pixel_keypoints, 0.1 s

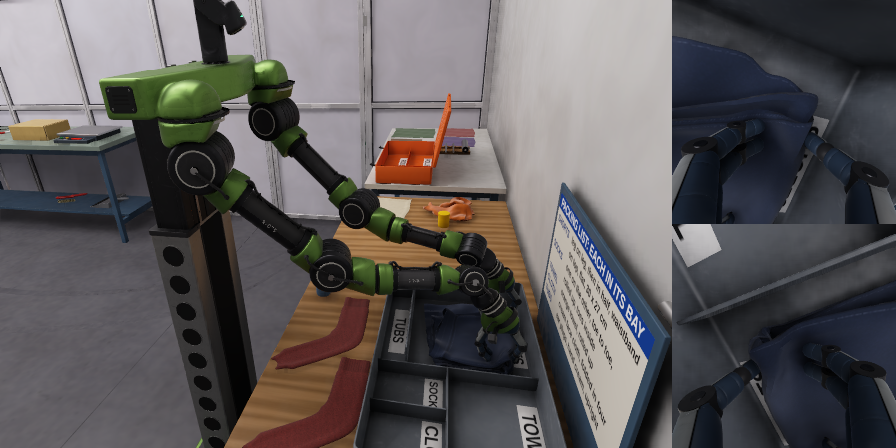R 428 342 1131, 17 89 42, -88 -6 47, 42, tips 0 -31 145, 12 29 146, -12 29 146. L 479 268 1282, 15 92 37, 99 -13 -8, 42, tips 0 30 146, 12 -29 146, -12 -29 147. Base. Camera 849, -5 -90 -42

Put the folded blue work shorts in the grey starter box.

R662639500676698498648690501t500500500i500501500m500500500 L660581500672632500647635501t500501500i500500500m500500500 B500500500
